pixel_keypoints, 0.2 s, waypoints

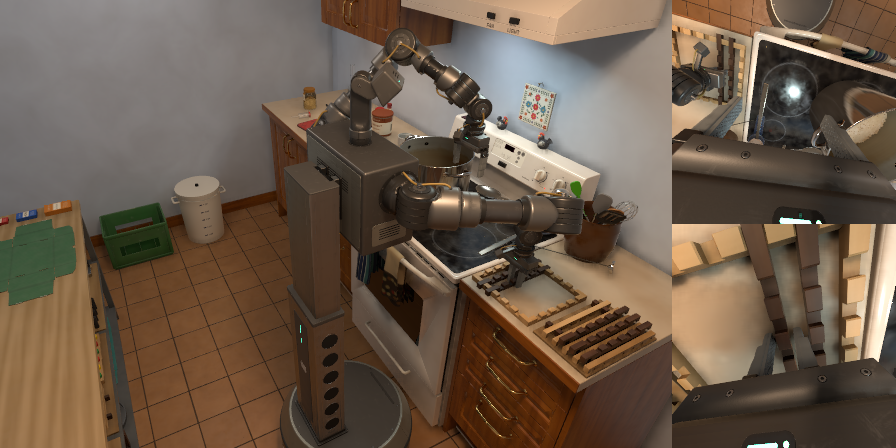R 614 196 1637, 1 84 55, -45 -49 75, 27. L 445 -195 1607, 1 83 55, -47 -48 74, 110. Base. Camera 2000, -1 -83 -55

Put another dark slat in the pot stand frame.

R683541499681588499671577499 L635363500617402500643424500 B500500500
